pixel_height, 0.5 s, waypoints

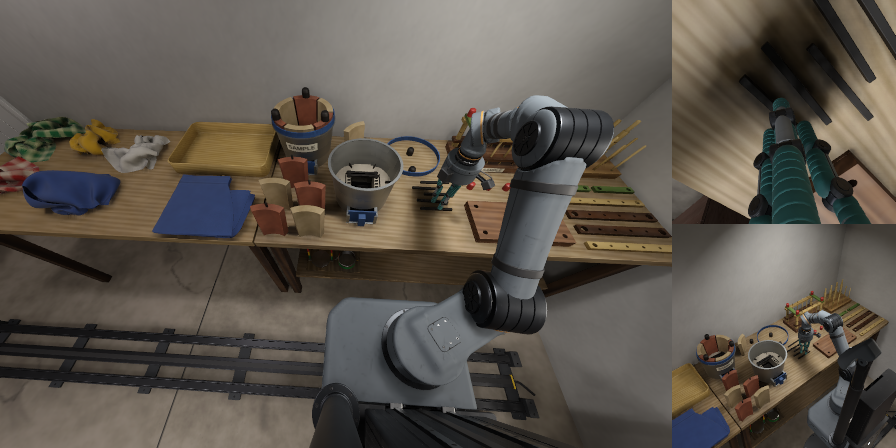R 373 633 502, 1 100 1, 5 -1 100, 25. Base. Camera 676, 0 84 54, 100 0 0

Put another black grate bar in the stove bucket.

R436205016 B500500500
